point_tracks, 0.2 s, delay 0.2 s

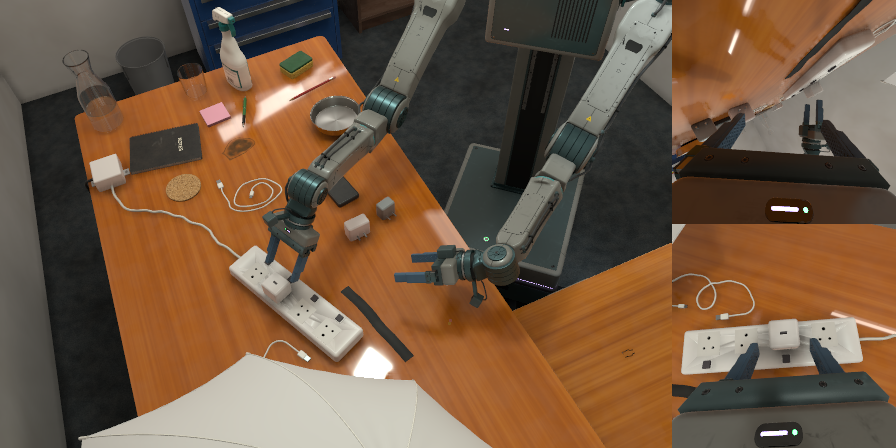R -123 99 1419, -30 84 45, -73 -50 47, 73. L 166 99 1409, -89 6 45, -42 31 -86, 110. Camera 1282, -9 -60 -79
0: (295.8, 222.2, 1.365)
1: (295.7, 277.0, 1.397)
2: (268.1, 255.5, 1.441)
10: (459.1, 264.9, 1.355)
11: (398.4, 277.2, 1.354)
12: (416.4, 256.4, 1.465)

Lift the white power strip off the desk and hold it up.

0: (290.3, 240.1, 1.388)
1: (290.0, 293.7, 1.420)
2: (263.1, 271.8, 1.463)
10: (459.1, 265.2, 1.355)
11: (398.3, 277.6, 1.354)
12: (416.3, 256.7, 1.465)
